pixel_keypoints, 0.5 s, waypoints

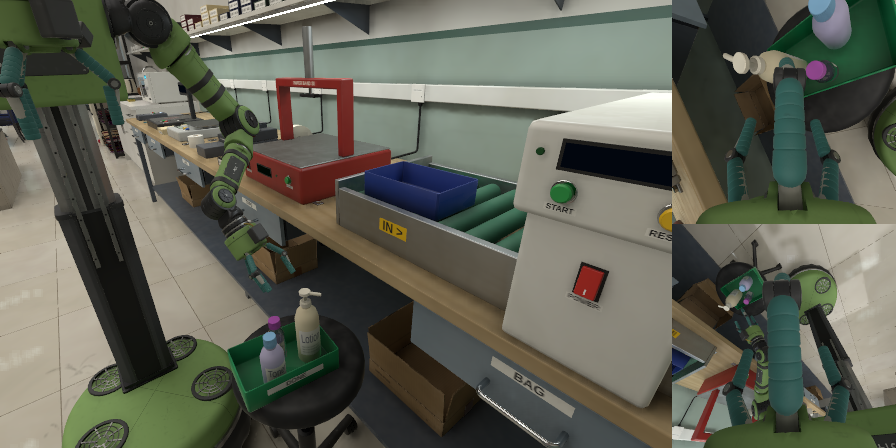R -333 -115 421, 3 91 42, -79 28 -54, 102. L -142 138 801, 57 82 2, -76 54 -35, 85. Camera 1205, -3 -91 -42

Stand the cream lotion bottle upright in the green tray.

R191192500 L397492491408575490446536491
